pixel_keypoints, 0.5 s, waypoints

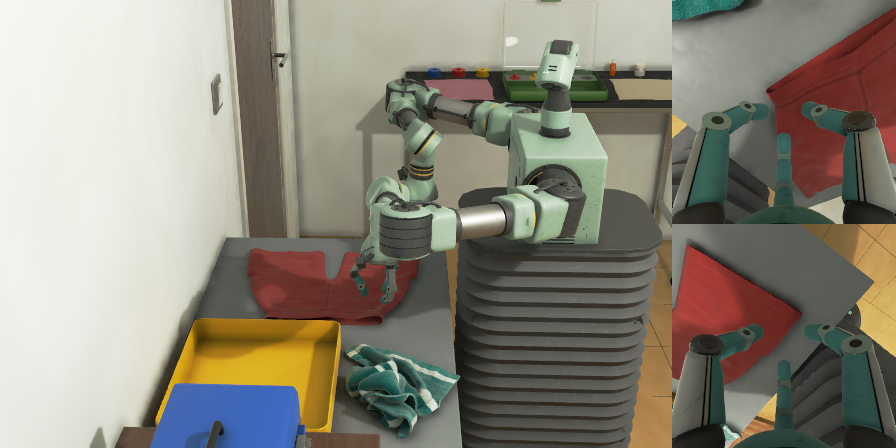R 198 15 2197, -6 89 46, 100 9 -5, 53, tips 0 -35 147, 30 17 147, -30 17 147. L 96 154 1969, -6 89 45, -99 -9 5, 41, tips 0 31 146, 23 -14 145, -24 -14 145. Base. Camera 1891, -2 -89 -45

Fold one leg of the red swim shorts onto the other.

R583449502565511502591514502t500499500i500500500m500500500 L546536501526602502558607501t500503501i506496502m493496502 B500500500
